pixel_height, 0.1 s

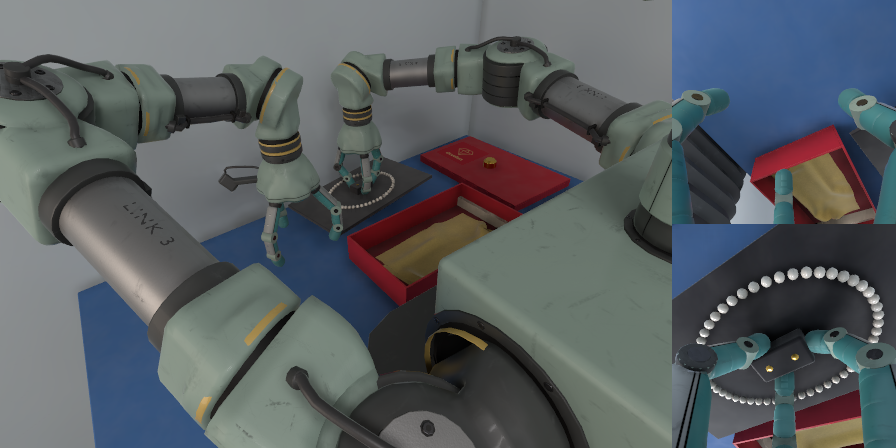R 16 466 786, 0 100 0, 95 0 -31, 32, tips 0 -22 146, 24 14 146, -19 12 146. L -99 401 521, 1 100 -1, -53 1 84, 100, tips 0 58 147, 50 -29 147, -50 -29 147. Base. Camera 539, -5 59 81, 100 9 0

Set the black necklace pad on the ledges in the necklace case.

R373171118500504500485t500521489i476486487m523485485 L297236138500500500501t500500500i501500500m500500500 B500500500
